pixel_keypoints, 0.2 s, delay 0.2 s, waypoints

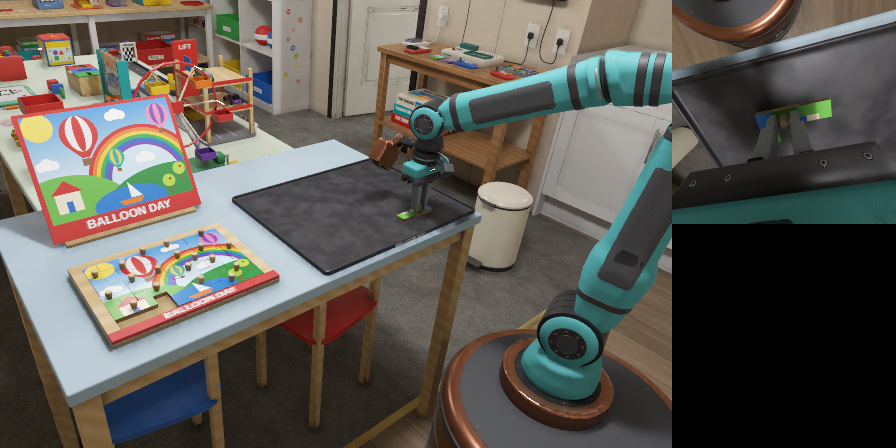R 210 -49 1320, -5 86 50, -77 28 -57, 18. Camera 1422, 6 -86 -50

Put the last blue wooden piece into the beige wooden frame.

R588406500584469497578473504
